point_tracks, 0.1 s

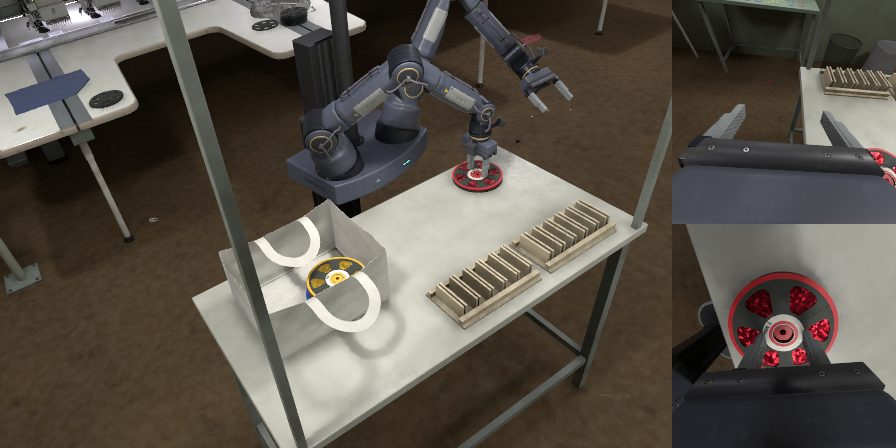R 473 -183 1770, 11 76 64, 56 48 -68, 52. L 721 -399 1734, 52 80 -31, -84 41 -35, 110. Base. Camera 1051, -11 -76 -63
0: (478.7, 137.0, 1.694)
1: (468.8, 163.8, 1.795)
2: (484.7, 172.6, 1.746)
10: (531.8, 75.2, 1.771)
11: (541.2, 107.9, 1.711)
12: (568.7, 94.7, 1.757)
base: (0.000, 0.000, 0.000)

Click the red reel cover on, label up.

0: (478.5, 139.7, 1.700)
1: (468.7, 166.3, 1.801)
2: (484.4, 175.1, 1.752)
10: (531.9, 75.1, 1.771)
11: (541.1, 107.9, 1.712)
12: (568.7, 94.7, 1.757)
